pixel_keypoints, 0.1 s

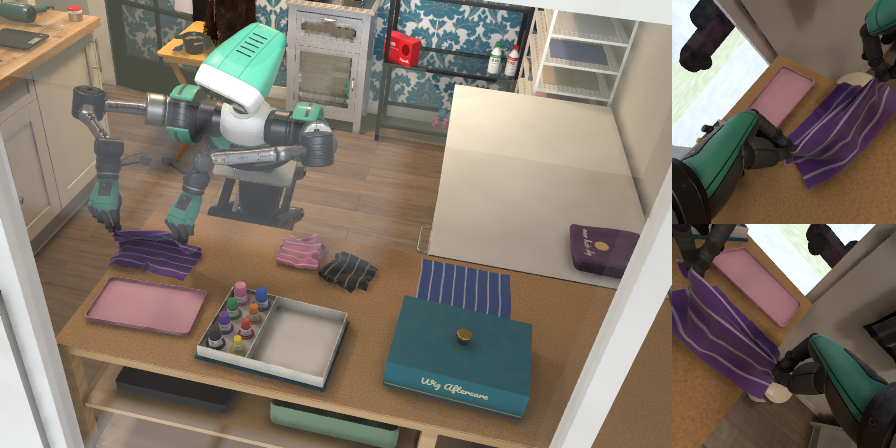R -616 7 1822, -5 78 63, -1 63 -78, 0, tips 17 43 125, 25 49 125, 8 51 126, -10 43 56, -22 42 51. L -418 35 1766, -4 73 69, 45 -60 66, 0, tips 13 -45 125, 25 -48 125, 4 -49 127, -10 -43 56, -22 -42 51. Base. Camera 1993, 7 -80 -59

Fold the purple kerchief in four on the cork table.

R271459496280506497278514497t500522491i496491496m497488494r500500500l500500500 L338483495346526497342533498t504478491i495509496m501512493r500500500l500500500 B500500500
